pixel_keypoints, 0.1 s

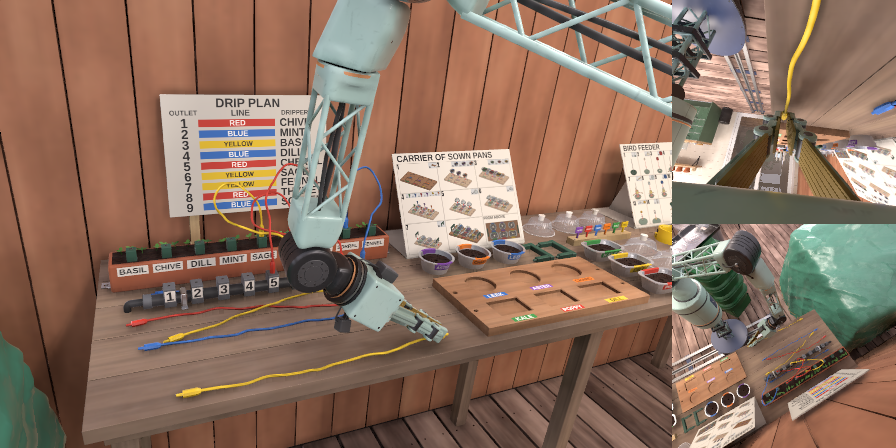R 196 213 982, 72 46 52, -37 -38 85, 11. Base. Camera 602, 6 -92 -38

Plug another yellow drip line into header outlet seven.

R553604474592641489587632479 B500500500
